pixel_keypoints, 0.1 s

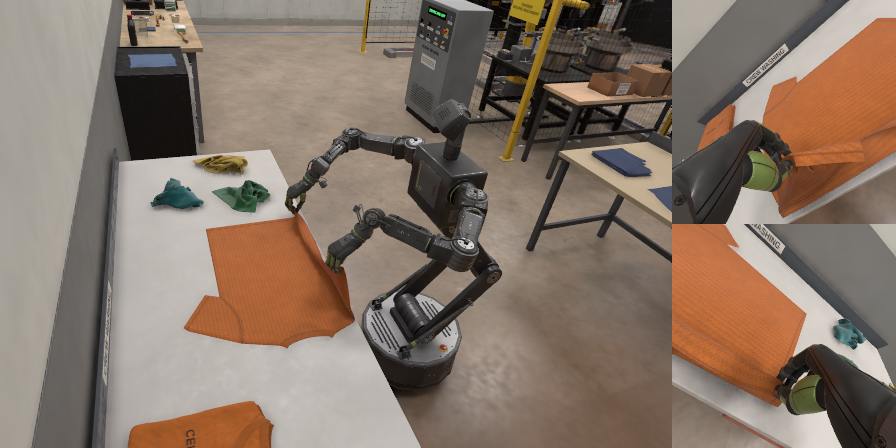R -175 -62 1995, -8 81 58, -94 14 -32, 0, tips 17 45 122, 22 61 126, 4 59 125, -12 53 121, -27 55 109. L 5 144 1567, -9 81 58, 94 -13 32, 0, tips 18 -46 121, 23 -60 126, 4 -55 124, -13 -53 122, -28 -55 109. Base. Camera 2001, 8 -81 -58

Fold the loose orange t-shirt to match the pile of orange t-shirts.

R462443501464477501459478501t502525487i498480492m500491496r500500500l500500500 L506519502507559503499561501t502477488i497519492m500505497r500499500 B507500500
